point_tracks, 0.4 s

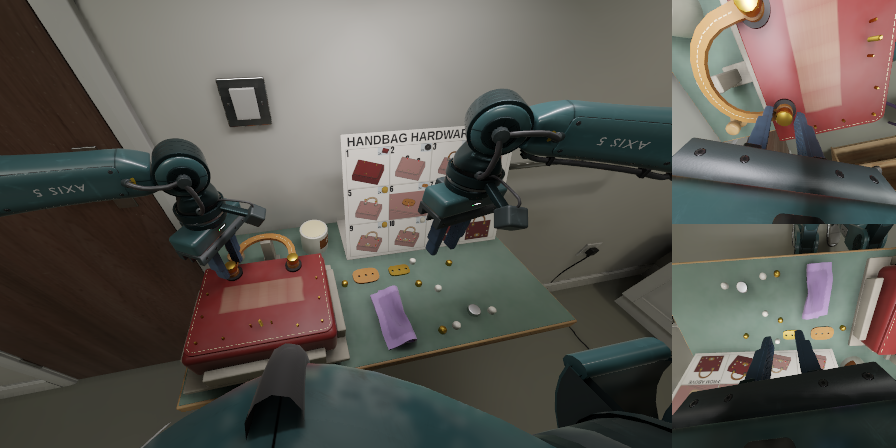R 187 35 415, 0 74 68, -94 24 -26, 30. L -205 78 452, 0 73 68, -31 65 -70, 30. Base. Head -10 43. Camera 482, 0 -73 -68
0: (466.2, 185.7, 0.334)
1: (452.2, 239.3, 0.422)
2: (429.1, 246.6, 0.409)
10: (205.3, 216.8, 0.370)
11: (220.0, 273.8, 0.435)
12: (236.4, 253.7, 0.470)
base: (0.000, 0.000, 0.000)
head: (-0.176, 0.751)

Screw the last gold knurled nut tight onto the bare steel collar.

10: (205.0, 216.9, 0.370)
11: (232.4, 272.5, 0.437)
12: (225.0, 254.9, 0.467)
